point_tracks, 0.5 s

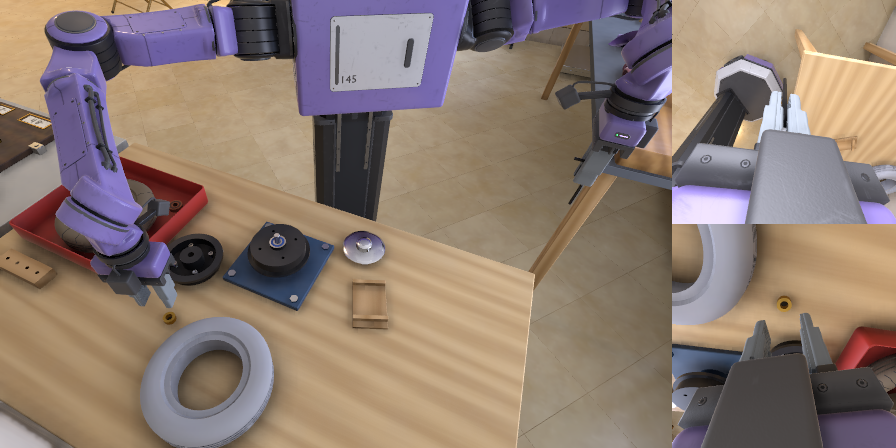R -305 123 640, -1 67 74, -100 -6 4, 36. L 428 -85 648, -2 68 73, -43 66 -62, 8. Base. Camera 637, 2 -68 -73
0: (127.3, 252.1, 0.551)
1: (171.6, 296.7, 0.639)
2: (139.1, 294.5, 0.641)
10: (625.0, 111.1, 0.560)
11: (584.2, 178.5, 0.639)
12: (584.6, 169.1, 0.657)
base: (0.000, 0.000, 0.000)

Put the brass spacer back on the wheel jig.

0: (132.7, 260.5, 0.567)
1: (174.6, 303.4, 0.654)
2: (142.9, 301.3, 0.656)
10: (625.1, 111.0, 0.560)
11: (584.3, 177.1, 0.642)
12: (584.6, 170.3, 0.654)
